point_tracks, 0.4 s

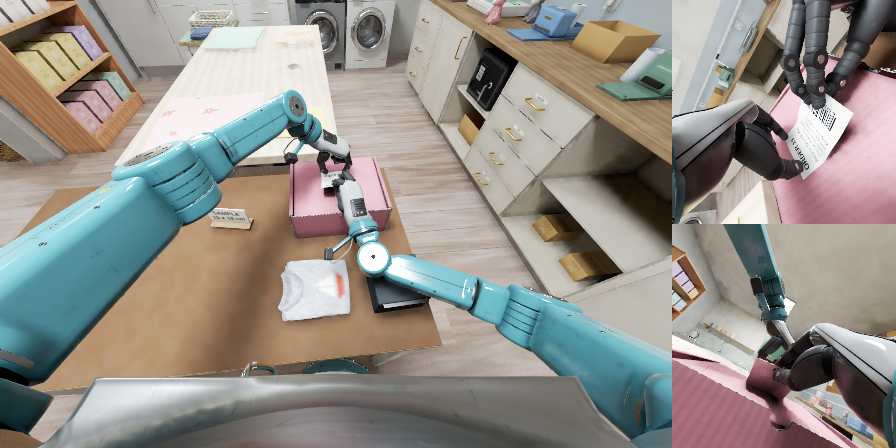R 3 -98 584, -32 -43 84, 1 -89 -46, 0, tips 15 43 123, 21 53 126, 4 55 126. L -2 -158 654, -1 40 92, -99 9 -5, 24, tips 15 -19 124, 15 -74 126, 6 -43 74. Base. Head 0 54. Camera 1365, 0 -58 -81
0: (354.3, 201.6, 0.483)
1: (336.0, 188.9, 0.589)
2: (336.1, 181.5, 0.580)
3: (0.015, 0.043, 0.123)
4: (0.021, 0.053, 0.126)
5: (0.004, 0.055, 0.126)
10: (334.5, 138.1, 0.545)
11: (326.7, 169.5, 0.653)
12: (341.8, 168.2, 0.655)
13: (0.015, -0.019, 0.124)
14: (0.015, -0.074, 0.126)
15: (0.006, -0.043, 0.074)
base: (0.000, 0.000, 0.000)
head: (-0.002, 0.949)

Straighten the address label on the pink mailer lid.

0: (354.3, 201.5, 0.483)
1: (336.0, 188.9, 0.589)
2: (336.1, 181.5, 0.580)
3: (0.017, 0.054, 0.119)
4: (0.020, 0.045, 0.123)
5: (0.004, 0.053, 0.125)
10: (334.4, 138.4, 0.544)
11: (326.7, 169.6, 0.653)
12: (341.8, 168.3, 0.656)
13: (0.015, -0.019, 0.125)
15: (0.006, -0.044, 0.074)
